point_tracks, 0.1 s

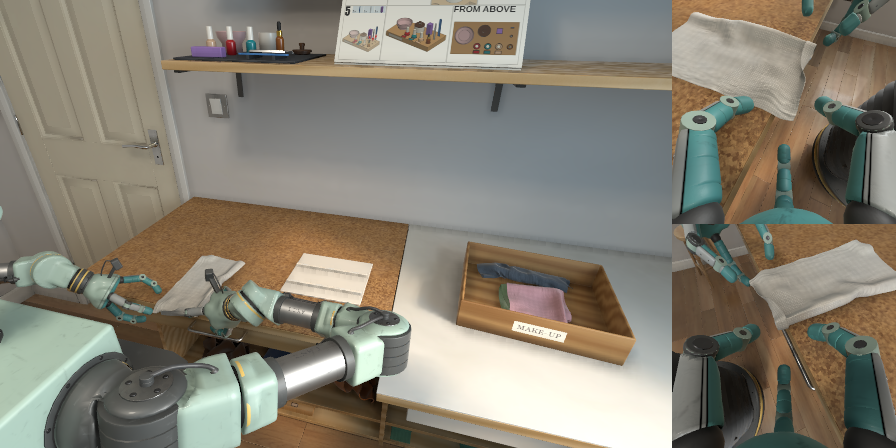R -324 225 931, -65 26 71, 75 13 65, 62, tips 0 -39 146, 34 19 147, -34 19 146. L -498 217 981, 81 46 38, 41 3 -91, 77, tips 0 47 146, 41 -23 146, -40 -23 147. Base. Camera 666, 1 -88 -47
0: (227.4, 307.7, 0.846)
1: (189.7, 313.0, 0.905)
2: (221.5, 312.2, 0.957)
3: (0.000, -0.039, 0.146)
4: (0.034, 0.019, 0.147)
5: (-0.034, 0.019, 0.146)
10: (99.6, 287.3, 0.936)
11: (146.0, 309.5, 0.937)
12: (147.9, 301.0, 1.026)
13: (0.000, 0.047, 0.146)
14: (0.041, -0.023, 0.146)
15: (-0.040, -0.023, 0.147)
base: (0.000, 0.000, 0.000)

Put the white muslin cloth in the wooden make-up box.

0: (227.5, 307.7, 0.846)
1: (189.7, 313.0, 0.905)
2: (221.6, 312.2, 0.958)
4: (0.034, 0.020, 0.147)
5: (-0.034, 0.020, 0.146)
10: (101.3, 287.3, 0.937)
11: (147.6, 309.7, 0.935)
12: (149.4, 300.7, 1.030)
13: (0.000, 0.050, 0.146)
14: (0.044, -0.025, 0.146)
15: (-0.043, -0.025, 0.147)
